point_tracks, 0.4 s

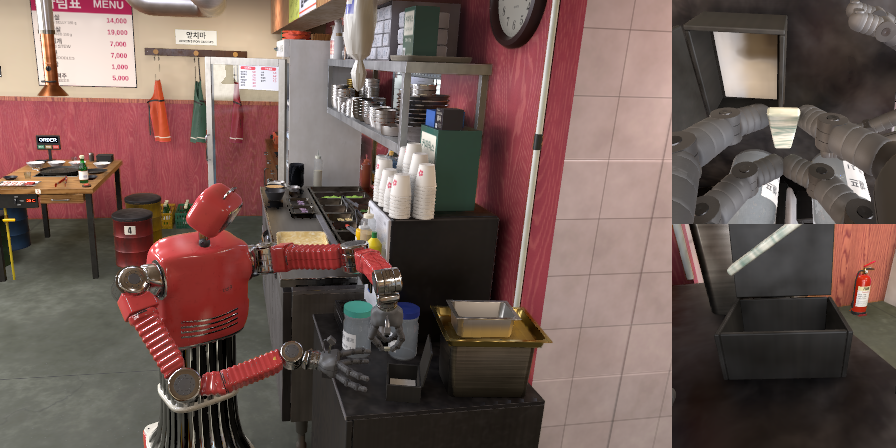R 94 451 1770, 98 17 -5, -9 28 -96, 126, tips 18 -82 142, 18 82 142, -18 82 142, -18 -82 142. L 152 356 1706, 5 84 54, -100 -1 10, 14, tips 18 14 147, 18 -16 147, -18 -6 145, -18 6 146. Camera 983, 3 -96 -28
0: (327.4, 361.4, 1.775)
1: (366.4, 356.8, 1.840)
2: (364.4, 381.3, 1.700)
3: (0.018, -0.082, 0.142)
4: (0.018, 0.082, 0.142)
5: (-0.018, 0.082, 0.142)
6: (-0.018, -0.082, 0.142)
10: (385.9, 311.8, 1.640)
11: (380.2, 341.9, 1.707)
12: (391.6, 342.2, 1.704)
13: (0.018, 0.014, 0.147)
14: (0.018, -0.016, 0.147)
15: (-0.018, -0.006, 0.145)
16: (-0.018, 0.006, 0.146)

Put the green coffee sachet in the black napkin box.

0: (327.4, 361.6, 1.776)
1: (366.4, 357.0, 1.840)
2: (364.4, 381.6, 1.700)
10: (390.1, 319.2, 1.648)
11: (386.5, 348.9, 1.715)
12: (393.3, 349.1, 1.713)
13: (0.018, 0.008, 0.145)
14: (0.018, -0.007, 0.144)
15: (-0.018, 0.001, 0.143)
16: (-0.018, 0.000, 0.143)
